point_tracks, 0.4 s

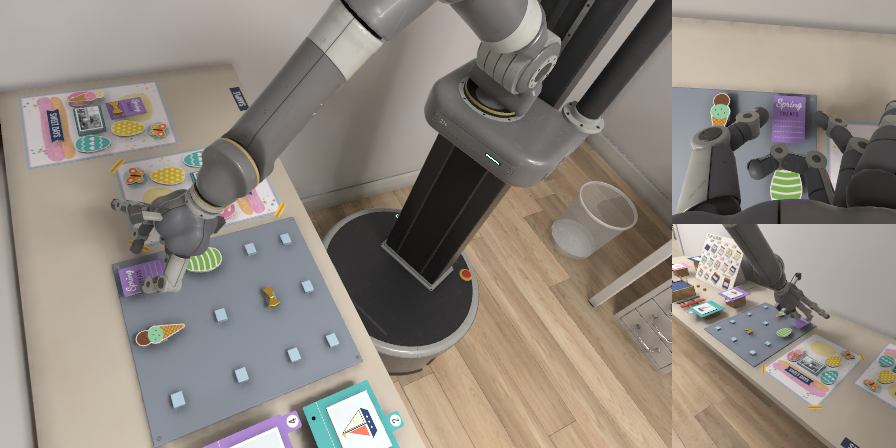R -330 76 806, -67 60 43, -42 -79 46, 60, tips 0 -33 176, 30 126 155, 0 50 178, -30 -25 119. Camera 1631, 18 -58 -80
0: (181.3, 225.3, 0.755)
1: (150.2, 286.5, 0.788)
2: (139.6, 248.2, 0.825)
3: (0.000, -0.033, 0.176)
4: (0.030, 0.126, 0.155)
5: (0.000, 0.050, 0.178)
6: (-0.030, -0.025, 0.119)

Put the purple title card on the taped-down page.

0: (180.9, 231.5, 0.769)
1: (150.1, 291.3, 0.803)
2: (140.0, 253.2, 0.840)
5: (0.000, 0.051, 0.178)
